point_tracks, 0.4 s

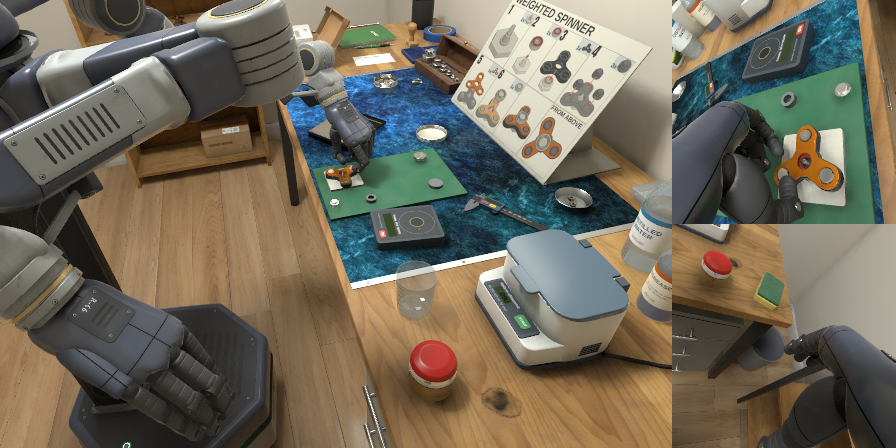R -164 157 457, 5 76 65, 96 14 -23, 96, tips 15 -12 123, 21 106 124, 4 106 125, -13 107 122, -28 104 102. L 30 -120 1013, 5 76 65, -66 -46 59, 11, tips 17 -29 107, 17 -66 108, 6 -43 74, -10 -41 66, -21 -40 59. Base. Camera 594, -5 -76 -65
0: (125.6, 304.3, 0.379)
1: (115.8, 371.6, 0.470)
2: (221.1, 397.1, 0.444)
3: (0.015, -0.012, 0.123)
4: (0.021, 0.106, 0.124)
5: (0.004, 0.106, 0.125)
6: (-0.013, 0.107, 0.122)
7: (-0.028, 0.104, 0.102)
10: (347.1, 116.8, 0.935)
11: (344.1, 164.6, 1.022)
12: (353.8, 170.1, 1.004)
13: (0.017, -0.029, 0.107)
14: (0.017, -0.066, 0.108)
15: (0.006, -0.043, 0.074)
16: (-0.010, -0.041, 0.066)
17: (-0.021, -0.040, 0.059)
base: (0.000, 0.000, 0.000)

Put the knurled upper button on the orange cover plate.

0: (125.4, 304.4, 0.379)
1: (115.7, 371.8, 0.470)
2: (221.0, 397.2, 0.444)
10: (359.3, 109.6, 0.934)
11: (352.6, 157.5, 1.022)
12: (367.7, 163.9, 1.001)
13: (0.016, -0.021, 0.108)
14: (0.016, -0.072, 0.107)
15: (0.006, -0.044, 0.074)
17: (-0.022, -0.039, 0.060)
